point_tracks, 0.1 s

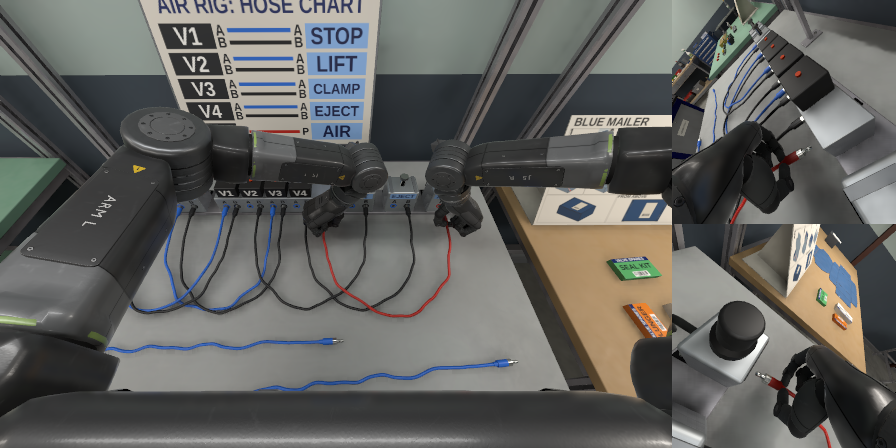R 277 10 641, -17 60 78, 98 12 12, 0, tips 18 37 107, 20 53 108, 7 45 63, -10 43 55, -22 43 50. L -29 11 641, 10 60 79, 99 -9 -6, 0, tips 18 -38 106, 19 -54 107, 7 -44 63, -10 -42 56, -22 -41 51. Base. Head 0 54. Camera 1425, 0 -58 -82
0: (473.0, 194.6, 0.547)
1: (440.9, 226.6, 0.640)
2: (448.3, 227.5, 0.643)
3: (0.018, 0.037, 0.107)
4: (0.020, 0.053, 0.108)
5: (0.007, 0.045, 0.063)
6: (-0.010, 0.043, 0.055)
7: (-0.022, 0.043, 0.050)
10: (315.6, 194.7, 0.546)
11: (327.3, 227.2, 0.641)
12: (319.5, 227.9, 0.642)
13: (0.018, -0.038, 0.106)
14: (0.019, -0.054, 0.107)
15: (0.007, -0.044, 0.063)
16: (-0.010, -0.042, 0.056)
17: (-0.022, -0.041, 0.051)
base: (0.000, 0.000, 0.000)
head: (-0.001, 0.944)

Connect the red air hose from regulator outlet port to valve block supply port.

0: (471.3, 193.2, 0.551)
1: (439.3, 224.1, 0.646)
2: (446.7, 225.4, 0.648)
3: (0.019, 0.050, 0.099)
4: (0.021, 0.042, 0.101)
5: (0.007, 0.045, 0.062)
6: (-0.010, 0.043, 0.056)
7: (-0.021, 0.043, 0.050)
10: (316.0, 193.8, 0.551)
11: (327.6, 225.5, 0.647)
12: (319.8, 226.2, 0.648)
13: (0.021, -0.060, 0.090)
14: (0.024, -0.033, 0.091)
16: (-0.010, -0.041, 0.057)
head: (-0.003, 0.943)
